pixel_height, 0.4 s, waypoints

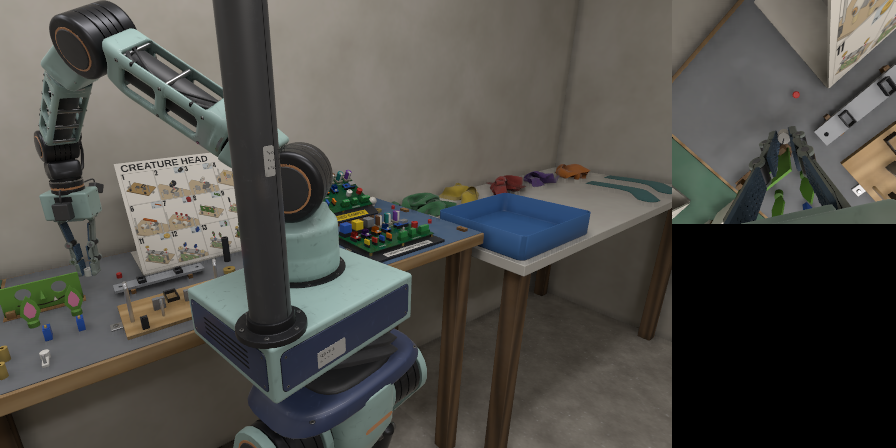R -591 386 868, -1 100 1, 99 1 11, 18. Base. Camera 448, -1 33 94, 100 3 0

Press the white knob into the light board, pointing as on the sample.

R138244101499535499482 B500500500
